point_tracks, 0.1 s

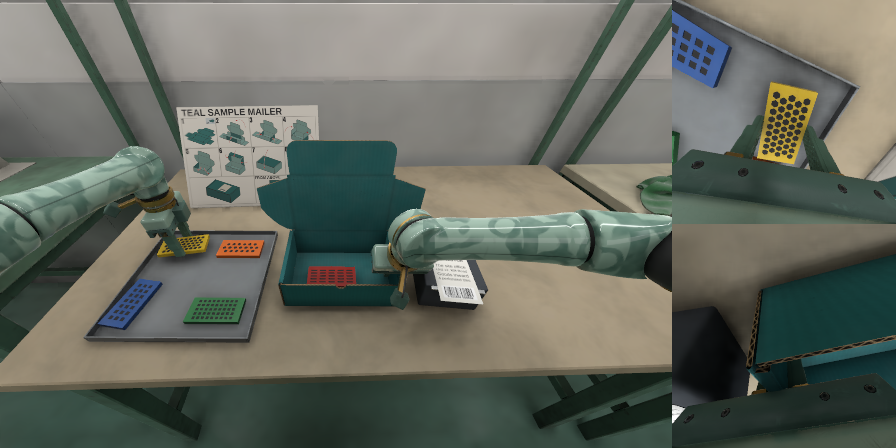R 128 111 573, 0 42 91, -100 -1 0, 9. L -389 48 624, 0 75 66, -17 -65 74, 54. Base. Head 0 41. Camera 1282, 0 -76 -65
0: (402.7, 254.8, 0.464)
1: (396.0, 270.6, 0.573)
2: (383.6, 270.5, 0.573)
10: (159.8, 203.8, 0.545)
11: (186.2, 231.9, 0.652)
12: (177.5, 252.5, 0.597)
base: (0.000, 0.000, 0.000)
head: (0.001, 0.714)

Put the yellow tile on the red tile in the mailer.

0: (402.9, 257.5, 0.466)
1: (394.1, 271.5, 0.576)
2: (385.6, 271.4, 0.576)
10: (162.5, 197.2, 0.515)
11: (189.3, 229.1, 0.618)
12: (181.1, 247.6, 0.570)
head: (-0.002, 0.715)
